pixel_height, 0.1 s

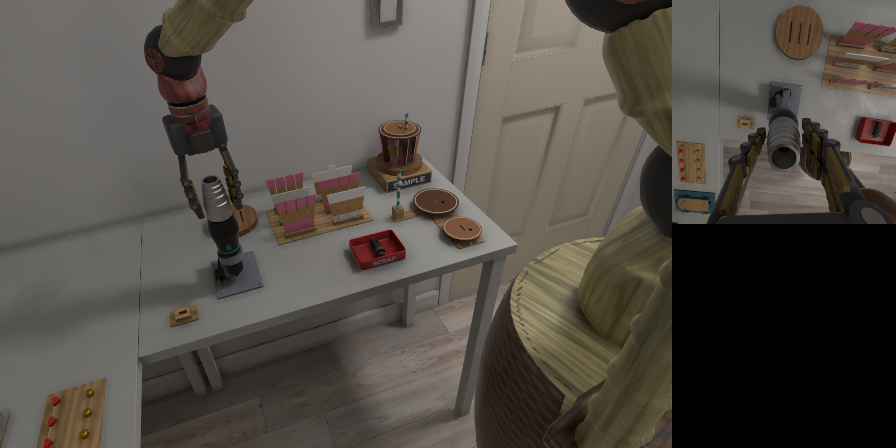R -257 454 683, 1 100 1, 88 -1 48, 58. Base. Camera 667, -4 61 79, 100 6 0

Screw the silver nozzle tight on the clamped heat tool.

R215201213500467500478 B500500500
